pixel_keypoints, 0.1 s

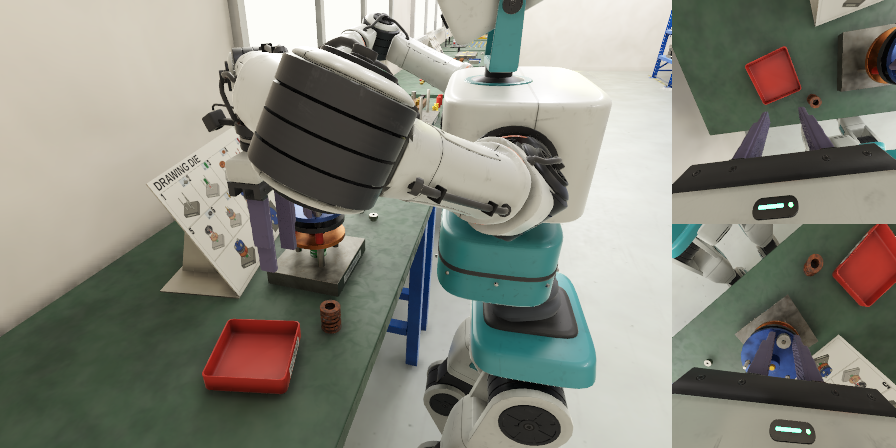R -40 -32 869, 5 88 47, -90 24 -37, 33. L -87 42 630, 5 88 47, 35 -45 82, 54. Base. Camera 1394, -5 -88 -47

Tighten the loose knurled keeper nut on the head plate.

R476394500487469511473483490 L433431500 B500500500
